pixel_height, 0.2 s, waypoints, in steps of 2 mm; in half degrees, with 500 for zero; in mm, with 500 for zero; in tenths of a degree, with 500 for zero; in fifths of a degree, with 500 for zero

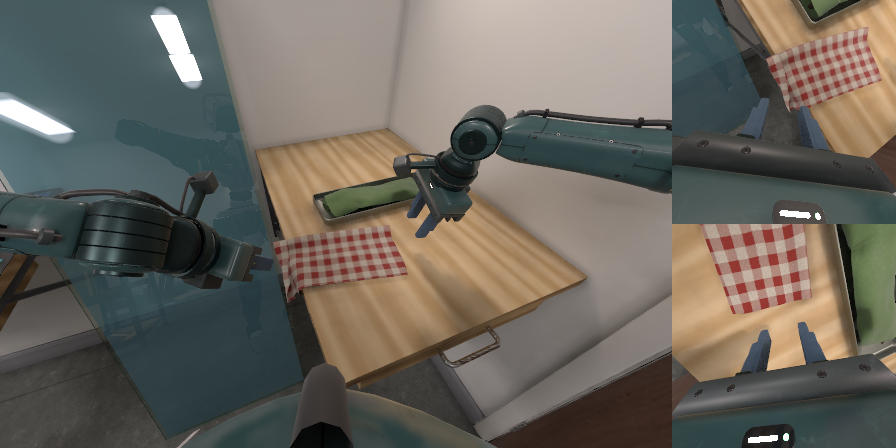R 166 354 399, -17 97 18, -18 -21 96, 39. L -138 336 286, 25 80 55, 93 -3 -37, 41. Base. Head -2 42. Camera 1250, 0 67 74, 100 0 0

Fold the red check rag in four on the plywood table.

R417222448 L253261455502516510500
